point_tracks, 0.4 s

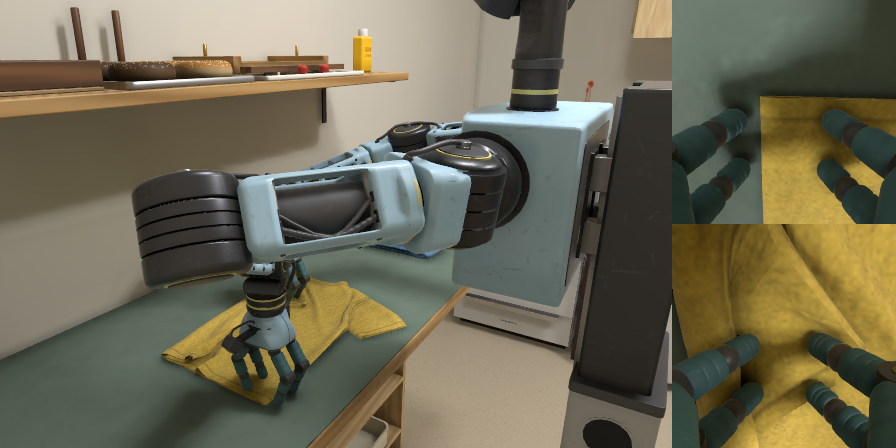R -115 152 1104, 1 95 32, 85 16 -50, 28, tips 18 -22 131, 19 22 131, -19 22 131, -19 -22 131. L -105 256 809, 0 95 31, -85 -16 50, 46, tips 19 31 131, 19 -31 131, -19 -31 131, -19 31 131. Base. Camera 1315, -1 -95 -32
0: (280.0, 240.9, 1.066)
1: (273.6, 289.7, 1.116)
2: (291.2, 294.9, 1.092)
3: (0.018, -0.022, 0.131)
4: (0.019, 0.022, 0.131)
5: (-0.019, 0.022, 0.131)
6: (-0.019, -0.022, 0.131)
10: (266.0, 315.7, 0.772)
11: (253.8, 375.9, 0.826)
12: (285.9, 389.2, 0.793)
13: (0.019, 0.031, 0.131)
14: (0.019, -0.031, 0.131)
15: (-0.019, -0.031, 0.131)
16: (-0.019, 0.031, 0.131)
base: (0.000, 0.000, 0.000)

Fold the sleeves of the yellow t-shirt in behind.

0: (279.8, 242.6, 1.067)
1: (273.6, 291.4, 1.117)
2: (290.7, 296.4, 1.093)
3: (0.018, -0.020, 0.131)
4: (0.019, 0.020, 0.131)
5: (-0.019, 0.021, 0.131)
6: (-0.019, -0.020, 0.131)
10: (266.1, 317.2, 0.772)
11: (254.1, 377.3, 0.826)
12: (285.5, 390.4, 0.794)
13: (0.019, 0.029, 0.131)
14: (0.019, -0.029, 0.131)
15: (-0.019, -0.029, 0.131)
16: (-0.019, 0.029, 0.131)
